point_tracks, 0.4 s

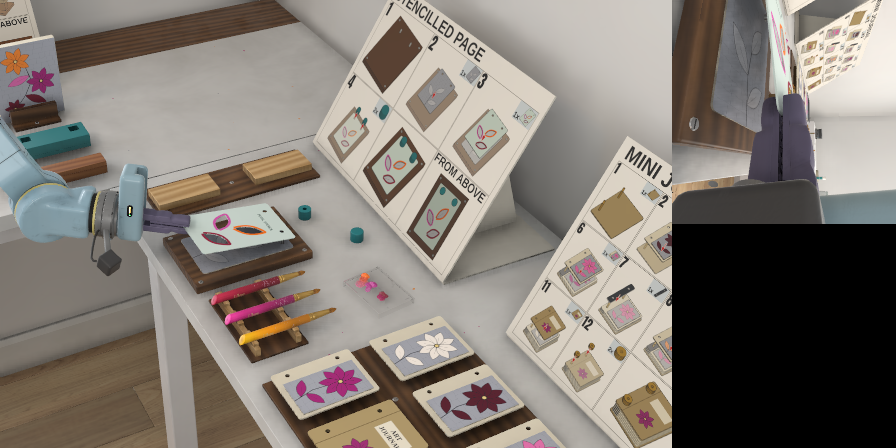R -220 0 1515, 99 13 7, 14 -84 -52, 0. Camera 935, 2 -81 -58
0: (95.0, 212.3, 1.507)
1: (179.6, 229.2, 1.520)
2: (180.5, 217.2, 1.510)

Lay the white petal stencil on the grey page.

0: (96.0, 221.1, 1.517)
1: (180.3, 235.7, 1.527)
2: (180.8, 224.0, 1.516)
